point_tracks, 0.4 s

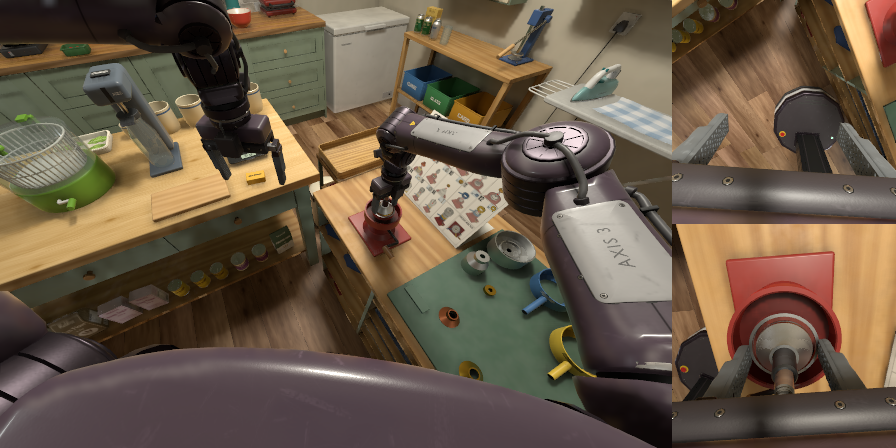R 158 -61 729, 0 58 81, 88 -38 27, 67. L -171 -102 466, 0 59 81, 99 10 -7, 110. Base. Camera 692, 0 -58 -81
0: (391.2, 176.7, 0.631)
1: (372.5, 209.2, 0.717)
2: (394.5, 199.7, 0.740)
10: (230.9, 118.6, 0.369)
11: (283.1, 176.8, 0.462)
12: (222.7, 171.7, 0.471)
base: (0.000, 0.000, 0.000)

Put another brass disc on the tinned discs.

0: (401.7, 184.0, 0.594)
1: (380.6, 217.4, 0.680)
2: (403.5, 207.1, 0.704)
10: (231.0, 118.6, 0.369)
11: (283.1, 176.8, 0.461)
12: (222.7, 171.6, 0.471)
